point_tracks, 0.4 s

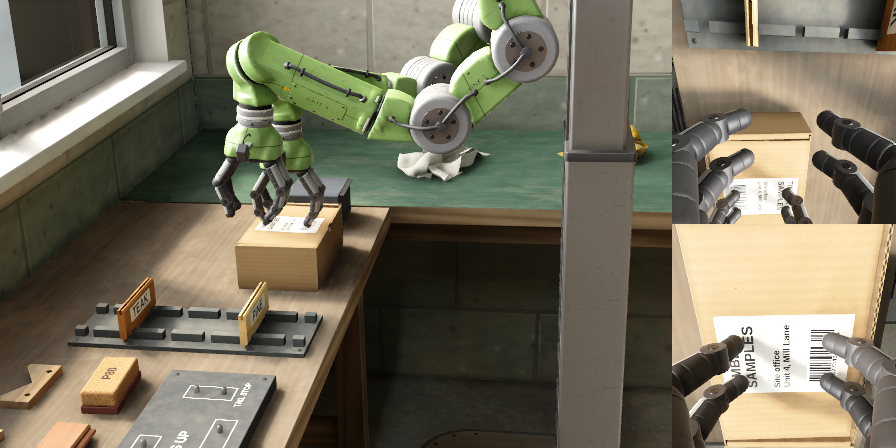R -85 -16 1908, 3 93 36, 98 5 -20, 60, tips 18 -38 146, 18 38 147, -18 38 146, -18 -39 146. L -140 -26 1750, -5 93 37, -98 -12 15, 50, tips 18 33 146, 18 -33 147, -18 -33 147, -18 32 146. Base. Camera 745, -5 -94 -35
0: (285.5, 151.5, 1.865)
1: (267.2, 213.3, 1.916)
2: (309.8, 215.3, 1.900)
3: (0.018, -0.038, 0.146)
4: (0.018, 0.038, 0.147)
5: (-0.018, 0.038, 0.146)
6: (-0.018, -0.039, 0.146)
10: (253.4, 138.9, 1.706)
11: (231.6, 204.9, 1.756)
12: (271.7, 209.7, 1.745)
13: (0.018, 0.033, 0.146)
14: (0.018, -0.033, 0.147)
15: (-0.018, -0.033, 0.147)
16: (-0.018, 0.032, 0.146)
base: (0.000, 0.000, 0.000)

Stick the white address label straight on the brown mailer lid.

0: (286.5, 158.0, 1.870)
1: (267.7, 219.4, 1.920)
2: (310.3, 221.7, 1.905)
5: (-0.018, 0.038, 0.147)
6: (-0.018, -0.038, 0.146)
10: (253.8, 138.7, 1.706)
11: (232.0, 204.7, 1.756)
12: (272.0, 209.5, 1.745)
13: (0.018, 0.033, 0.147)
